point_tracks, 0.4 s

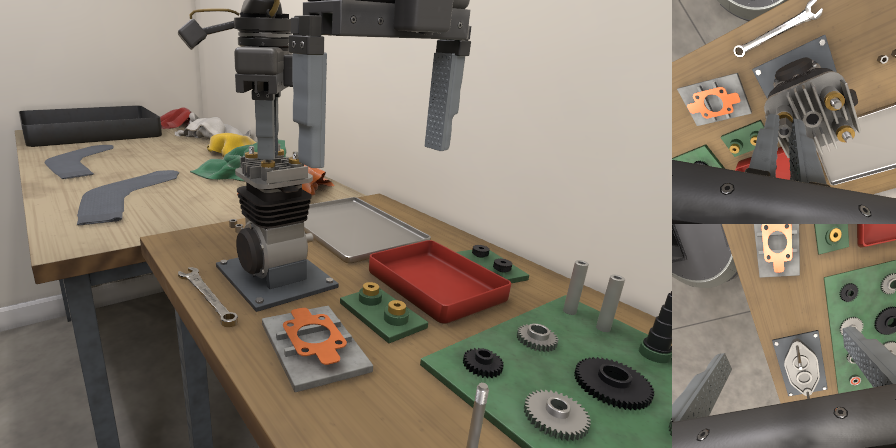R 34 -63 358, -3 93 37, 84 -18 52, 110. L -87 -97 601, -3 93 37, 7 -37 93, 12. Base. Camera 339, 3 -93 -37
0: (391.6, -39.8, 0.313)
1: (304.8, 148.2, 0.324)
2: (441.2, 132.9, 0.391)
10: (264.5, 46.3, 0.557)
11: (269.6, 144.0, 0.616)
12: (264.5, 149.5, 0.587)
base: (0.000, 0.000, 0.000)

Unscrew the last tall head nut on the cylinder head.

0: (391.2, -40.0, 0.313)
1: (304.5, 147.9, 0.324)
2: (440.9, 132.6, 0.392)
10: (264.0, 46.4, 0.557)
11: (270.2, 142.9, 0.624)
12: (262.6, 151.0, 0.580)
